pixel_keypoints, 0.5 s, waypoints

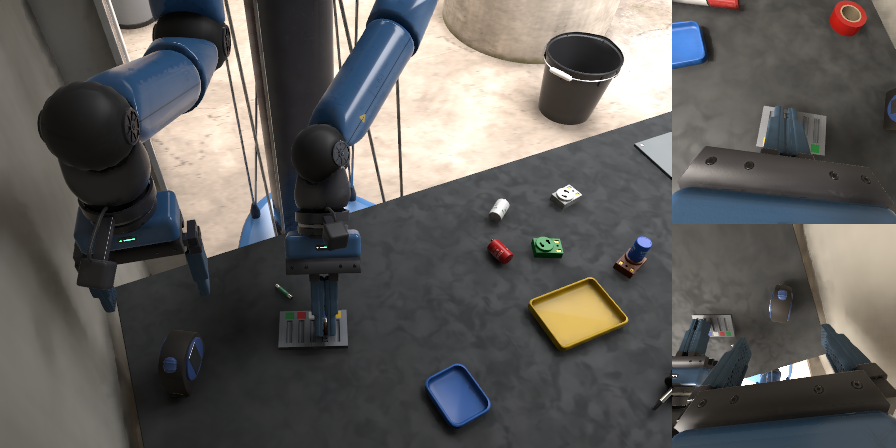R -203 73 643, 3 70 71, -98 16 -12, 94. L -14 133 749, 2 99 13, -100 3 -1, 5. Camera 687, -1 -64 -77

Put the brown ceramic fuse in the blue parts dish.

R290483500 L519498424512644427529643426
